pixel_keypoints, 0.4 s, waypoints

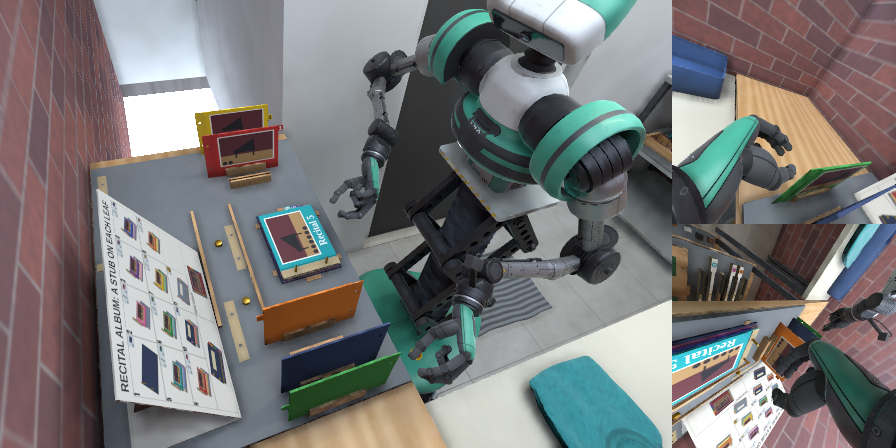R 7 -43 1002, -85 48 -22, 52 84 -18, 22, tips 15 29 123, 23 66 125, 6 67 125, -10 40 65, -21 39 59. L 156 255 763, -88 48 3, -37 -71 59, 20, tips 15 -30 125, 23 -64 126, 6 -64 125, -10 -40 66, -21 -39 59. Base. Camera 868, 11 -66 -74

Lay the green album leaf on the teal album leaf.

R546454542502452516507481522t500497501i500502500m500501500r500500501l500500500 L636648511575682508584707513t500500500i500500500m500500500r500500500l500500499 B500500500
